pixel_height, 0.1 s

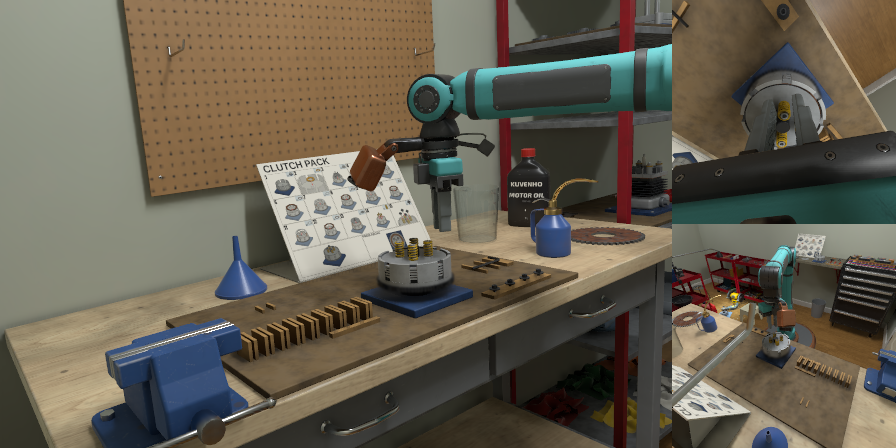R 178 207 1010, 0 100 0, 14 0 -99, 20. Camera 361, -1 19 98, 100 8 0

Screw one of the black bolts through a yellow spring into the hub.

R469231135500439500500
